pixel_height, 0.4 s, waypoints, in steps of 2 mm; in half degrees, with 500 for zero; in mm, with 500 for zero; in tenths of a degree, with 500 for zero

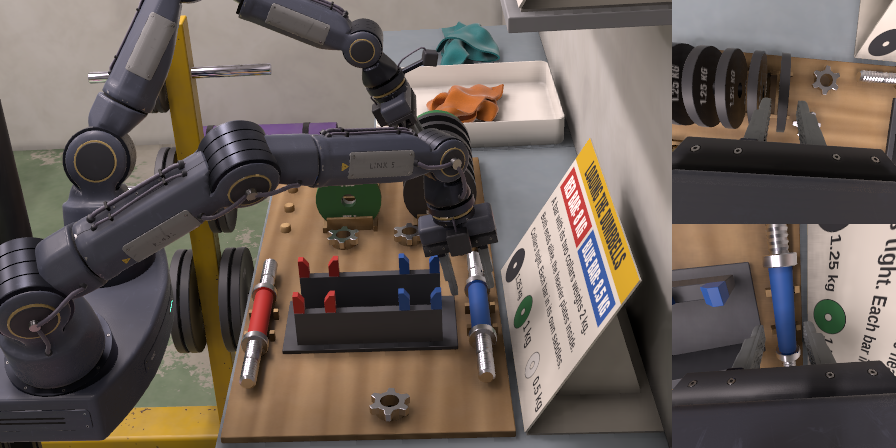R 142 923 1433, 20 98 -1, 98 -20 -5, 45. L 95 847 1758, 43 90 -2, -5 0 -100, 29. Base. Camera 1853, -4 49 87, 100 7 0

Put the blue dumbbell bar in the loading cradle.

R478313435501498500500 L424147504 B500500500
